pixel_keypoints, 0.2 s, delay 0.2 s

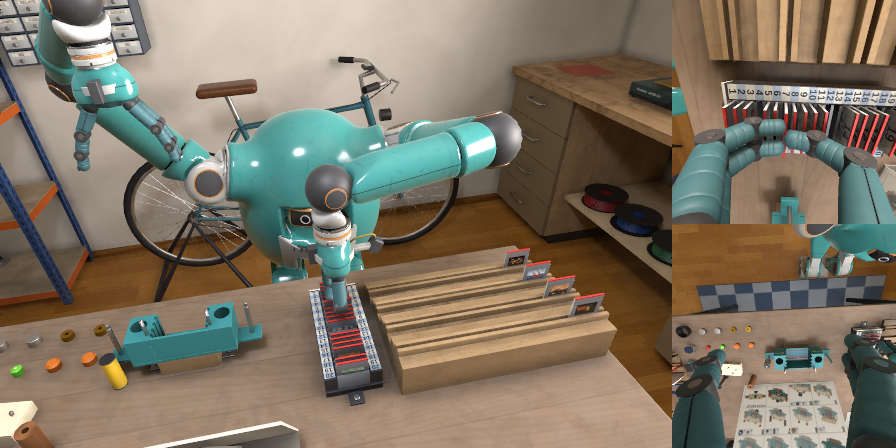R -341 -112 703, 6 83 55, 98 -14 10, 126, tips 0 -75 146, 12 74 147, -12 74 147. L 2 141 760, 5 83 56, 16 54 -82, 0, tips 0 9 128, 12 -6 130, -12 -7 130. Base. Camera 598, -6 -83 -55

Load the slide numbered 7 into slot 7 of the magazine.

R268288500 L497535499502623493499606504t500507500i500493500m500494500 B500500500
